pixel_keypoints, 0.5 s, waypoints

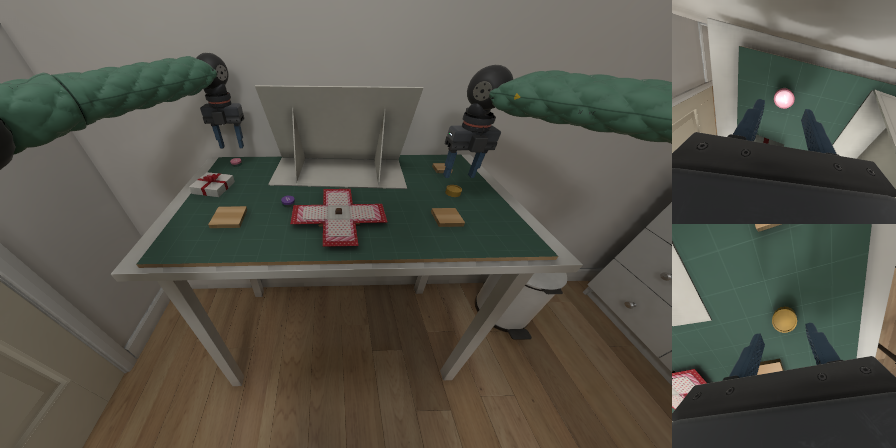R 340 -141 693, 0 77 64, 100 -1 2, 59. L -347 -265 838, 0 77 64, 100 -1 1, 53. Base. Head -1 39. Camera 413, 0 -77 -64

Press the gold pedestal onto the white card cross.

R638356500609422501637422500 L385322500406379500384380500 B500500500
